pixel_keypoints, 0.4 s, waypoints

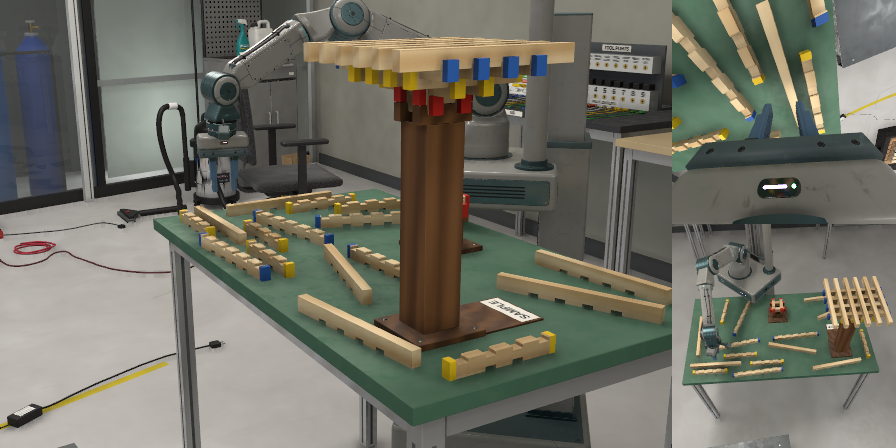R -257 -89 1896, -1 94 33, -96 8 -25, 33. Base. Camera 1293, -1 -97 -26

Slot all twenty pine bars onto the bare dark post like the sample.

R358379519372453517350456511 B500500500
